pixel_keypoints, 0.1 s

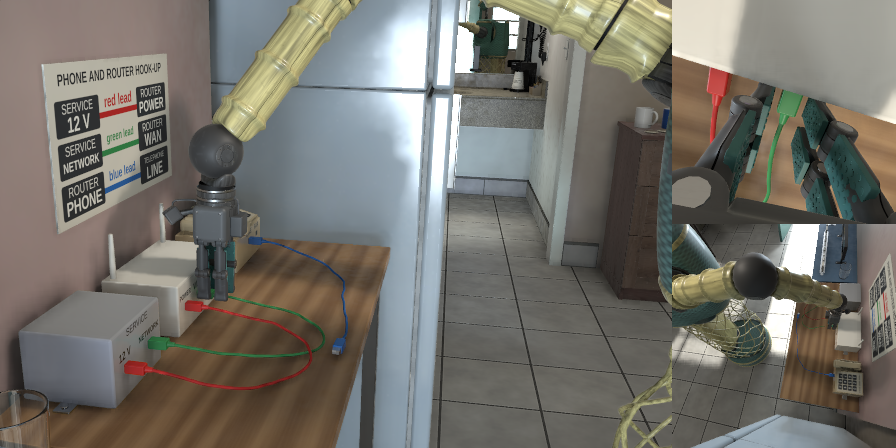R -202 103 1172, -5 96 29, 15 -28 95, 27. Base. Camera 490, 2 -96 -28

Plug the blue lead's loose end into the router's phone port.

R383484498 B500500500
